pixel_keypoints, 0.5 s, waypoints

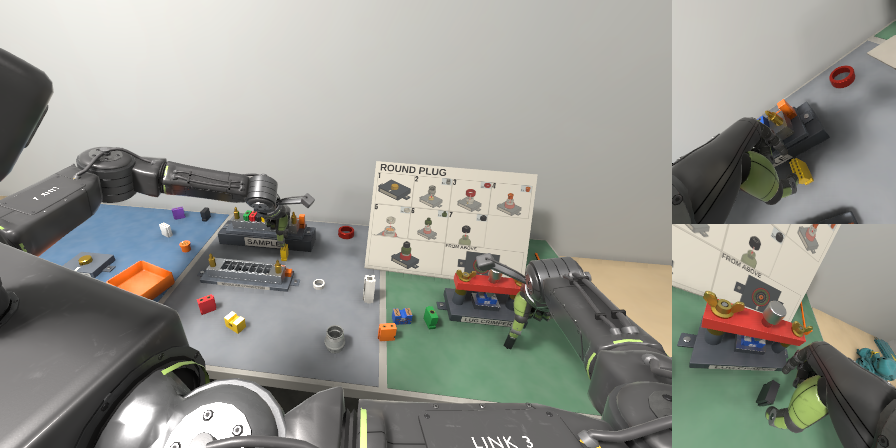R 381 205 668, -2 85 52, 61 -40 68, 34, tips 15 13 124, 15 81 126, 6 44 74, -10 40 66, -21 39 60. L -149 40 911, -1 85 53, -5 53 -85, 17, tips 15 -25 123, 16 -69 124, 6 -43 72, -10 -41 63, -21 -39 58. Base. Camera 1463, 2 -85 -52

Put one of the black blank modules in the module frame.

R696594521674668522679646515t500502500i500498500m500500501r500500501l500500501 L444477516446539508449523521t500510501i499491501m500500502r500500503l500500502 B500500500
